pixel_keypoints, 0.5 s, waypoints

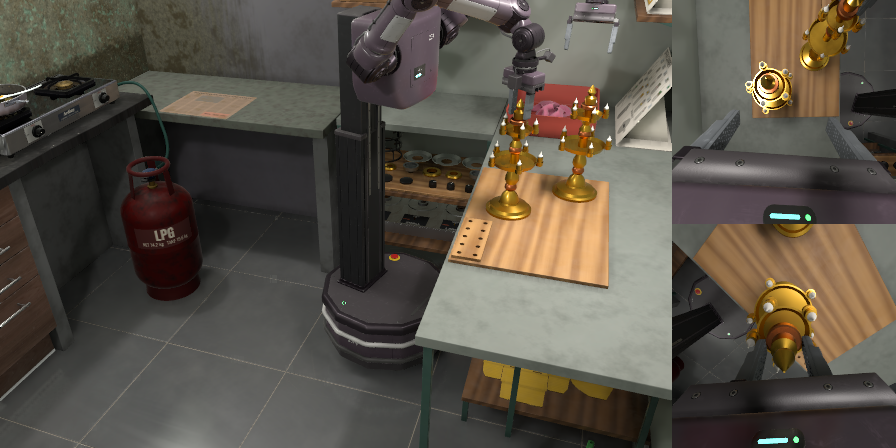R 519 -316 1761, 4 86 51, 55 41 -73, 44. L 745 -522 1839, -12 97 20, -90 -20 40, 110. Base. Camera 1763, -4 -86 -51

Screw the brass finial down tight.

R686270500678333486686332514 L758173500726233500773238500 B500500500
